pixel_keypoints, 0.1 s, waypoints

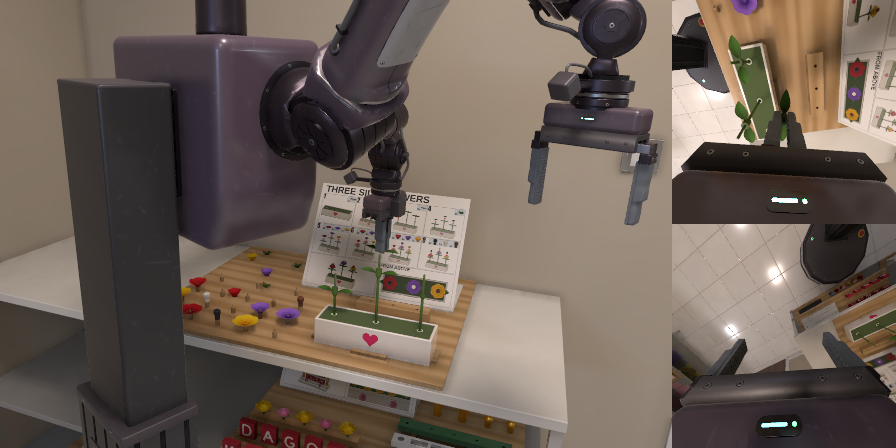R 308 -25 682, -3 96 29, -70 -23 68, 110. L 104 49 1218, -3 96 29, 57 -22 79, 8. Base. Camera 622, 3 -96 -29

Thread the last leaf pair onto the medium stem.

R759323500798485500694454500 L574447454572527454568530457 B500500500
